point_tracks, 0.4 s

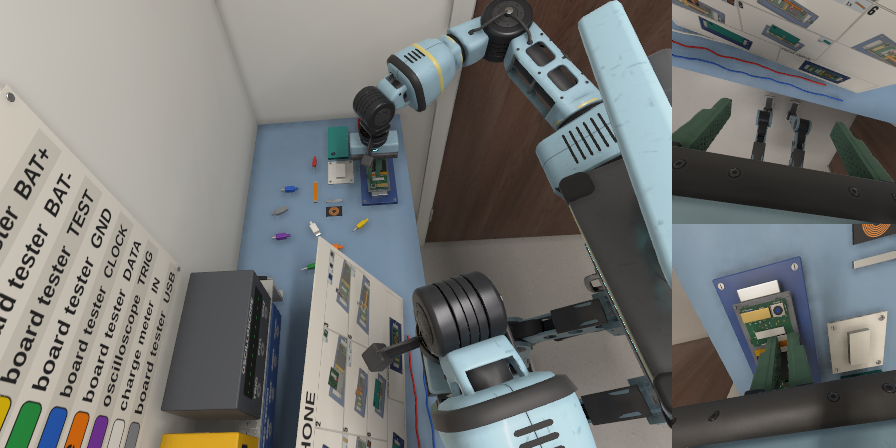R 98 -134 982, 8 55 83, -100 5 7, 9. L 138 201 549, 9 54 83, -5 -83 55, 110. Base. Camera 796, -9 -54 -83
0: (372.7, 137.4, 0.882)
1: (378.4, 171.0, 0.981)
2: (367.1, 171.7, 0.983)
10: (442.7, 337.5, 0.449)
11: (422.2, 318.1, 0.585)
12: (439.3, 411.3, 0.513)
base: (0.000, 0.000, 0.000)

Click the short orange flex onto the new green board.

0: (372.6, 137.2, 0.882)
1: (381.3, 170.7, 0.980)
2: (364.2, 171.7, 0.983)
10: (442.4, 337.4, 0.449)
11: (422.0, 318.0, 0.585)
12: (439.1, 411.2, 0.513)
